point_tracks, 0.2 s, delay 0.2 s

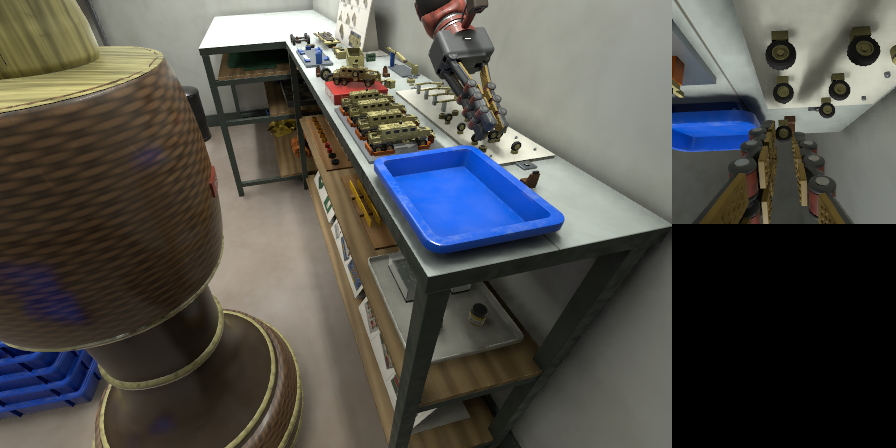R 251 -166 531, 21 92 -32, 97 -17 15, 15. Base. Camera 1052, -4 -78 -62
0: (465.0, 63.8, 0.570)
1: (480.4, 122.1, 0.529)
2: (499.8, 119.4, 0.534)
base: (0.000, 0.000, 0.000)

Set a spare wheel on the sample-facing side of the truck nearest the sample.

0: (437.7, 34.4, 0.590)
1: (452.4, 88.1, 0.550)
2: (467.2, 86.3, 0.554)
